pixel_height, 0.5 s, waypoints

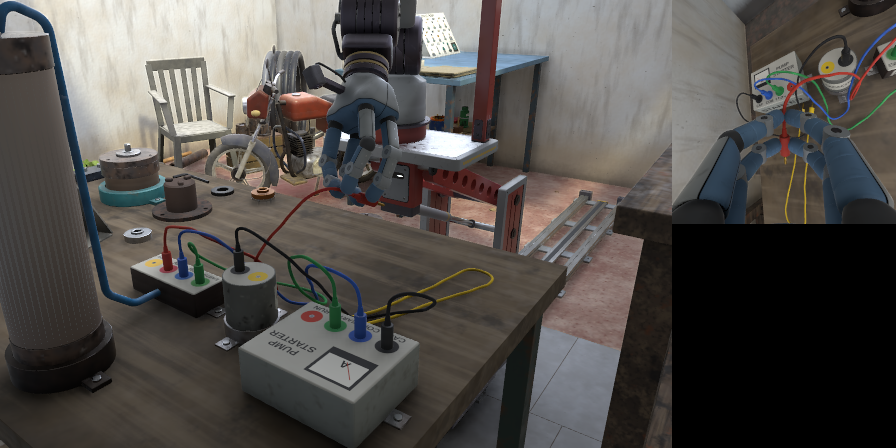R 21 224 668, -10 75 -65, -63 46 63, 0, tips 19 -7 147, 18 8 148, -18 12 146, -18 -11 146. Camera 395, 0 38 93, 100 1 0

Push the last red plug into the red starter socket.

R337185188475489526500t500518491i500473486m500479490r500521489
